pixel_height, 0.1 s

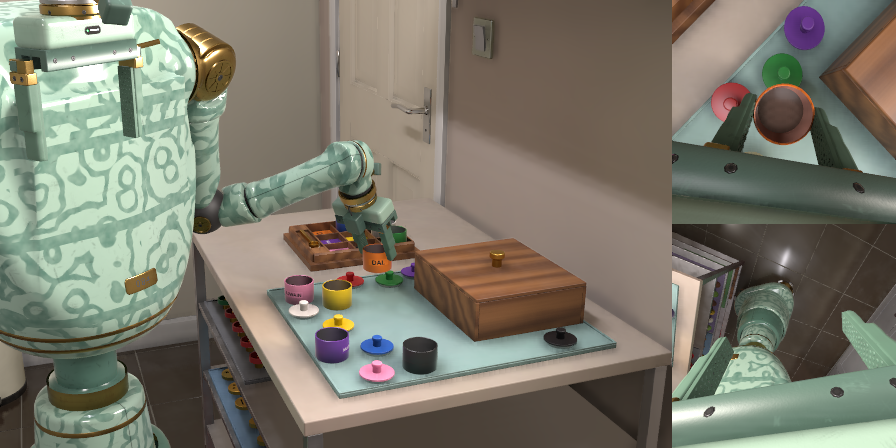R -254 191 854, 0 100 0, -57 0 -82, 110. L 74 576 1557, 27 91 31, 78 -2 -62, 54. Base. Camera 670, 0 32 95, 100 1 0

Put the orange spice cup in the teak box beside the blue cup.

R086135480 L364239097501500500495
